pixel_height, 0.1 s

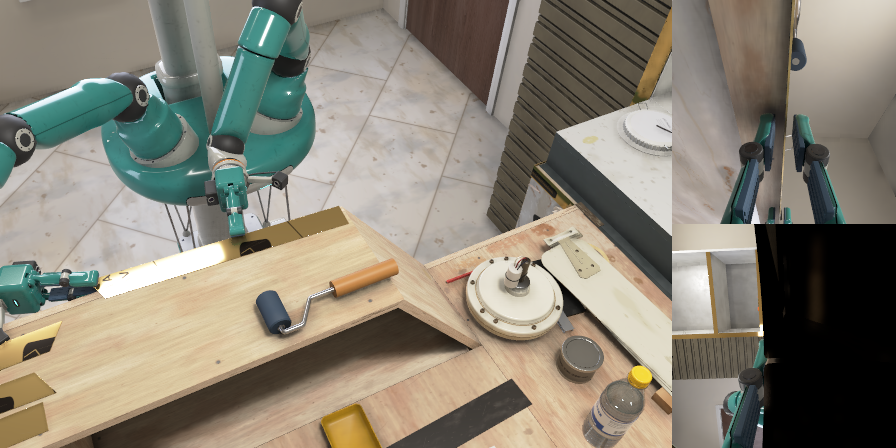R -395 822 612, 100 0 9, 0 100 0, 16. L -170 823 721, 20 0 -98, 0 -100 0, 16. Camera 1102, 0 74 67, 100 0 0

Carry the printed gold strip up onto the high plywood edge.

R087277281500505500500 L236230279500503500500
